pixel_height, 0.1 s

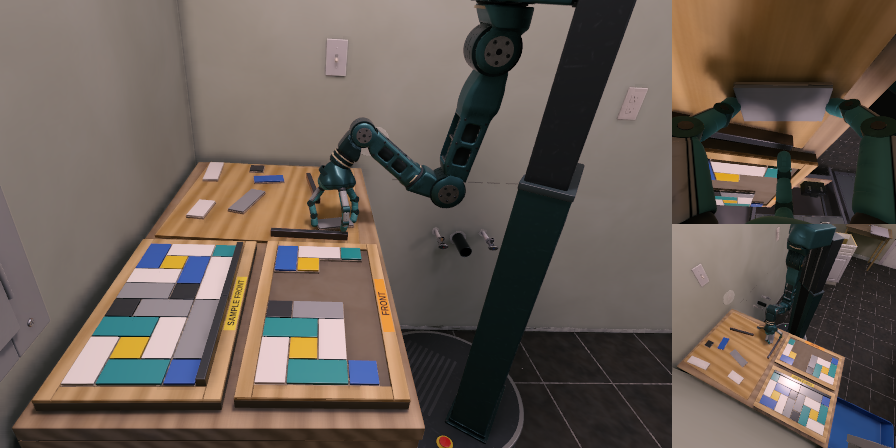R 36 529 958, 9 96 -26, 97 -14 -19, 97, tips 0 -64 152, 54 31 152, -38 22 152. Base. Camera 565, 3 49 87, 100 -6 0

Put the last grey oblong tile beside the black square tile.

R337216054500500500485t500507500i490494500m497502500 B500500500
